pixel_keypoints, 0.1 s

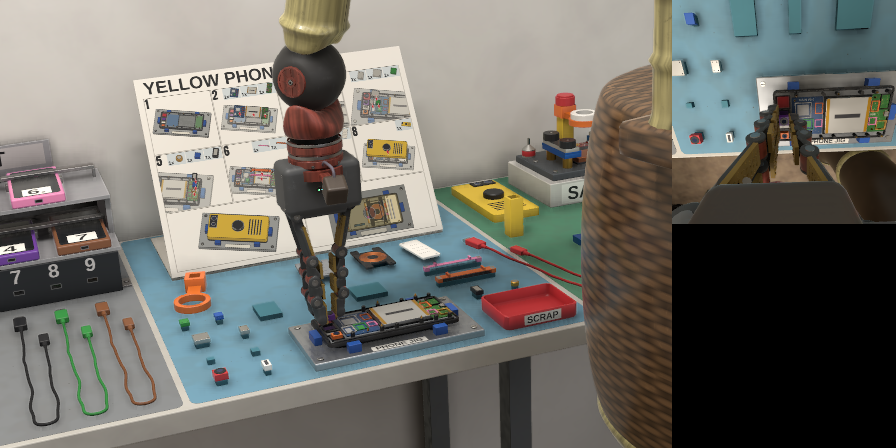R -11 93 1335, 7 94 34, 95 -17 27, 12. Base. Camera 1386, -7 -94 -33

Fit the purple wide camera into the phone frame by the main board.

R483478501479621502501614501 B500500500
